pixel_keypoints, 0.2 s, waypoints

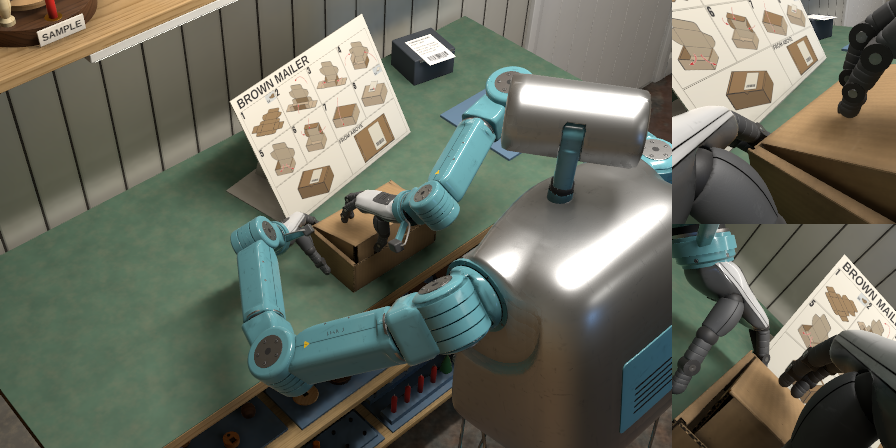R 54 15 1872, -19 56 81, -69 -66 29, 71, tips 16 6 125, 21 92 126, 4 92 126. L -28 49 1930, 62 51 60, 13 68 -72, 96, tips 15 11 123, 22 -103 125, 4 -104 126. Base. Camera 2197, -1 -72 -69

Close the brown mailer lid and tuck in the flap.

R538454501548537496509487502t501491500i500505500m500505500 L447489500489567500483506500t500500501i501504501m500500500 B500500500
